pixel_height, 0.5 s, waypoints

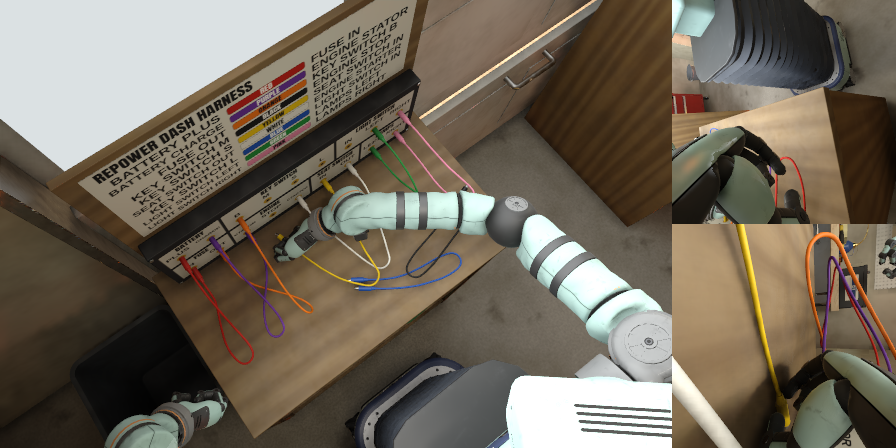R -112 1074 309, -48 80 37, -64 -3 -77, 10, tips 14 24 90, 14 56 92, 6 37 62. L -237 931 3, -38 80 47, -91 -42 -2, 10, tips 14 -23 90, 14 -56 91, 5 -36 63. Base. Camera 1075, 0 95 31, 100 0 0

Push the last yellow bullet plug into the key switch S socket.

R284240000498499502494t501504501i501495500m500500500 L196392144t500500500i499500500m500500500 B500500500
